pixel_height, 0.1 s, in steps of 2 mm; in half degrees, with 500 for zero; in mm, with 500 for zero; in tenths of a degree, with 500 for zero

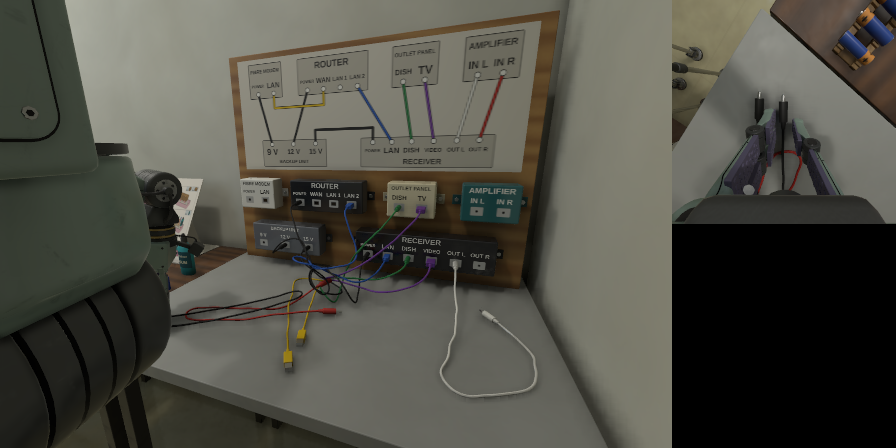R -374 316 566, -12 99 -4, -30 1 95, 21. Base. Camera 1130, 0 25 97, 100 2 0

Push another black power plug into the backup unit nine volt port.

R159311400500500500500 B500500500
